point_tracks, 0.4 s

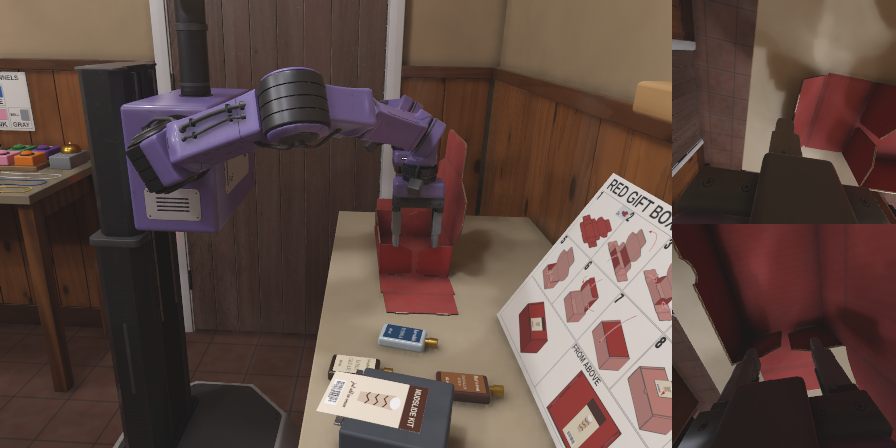R 158 31 1048, -1 94 34, 100 2 -4, 66. L 171 -76 1375, -1 94 35, -3 35 -94, 0. Base. Camera 1245, 2 -94 -34
0: (417.9, 180.0, 1.007)
1: (392.6, 237.8, 1.049)
2: (435.8, 239.0, 1.046)
10: (402.7, 148.4, 1.333)
11: (400.6, 194.9, 1.365)
12: (400.0, 192.6, 1.384)
base: (0.000, 0.000, 0.000)

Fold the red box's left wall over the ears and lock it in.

0: (418.4, 184.4, 1.009)
1: (392.6, 241.7, 1.051)
2: (435.8, 243.1, 1.048)
10: (404.3, 150.1, 1.311)
11: (401.9, 197.4, 1.342)
12: (401.3, 195.1, 1.361)
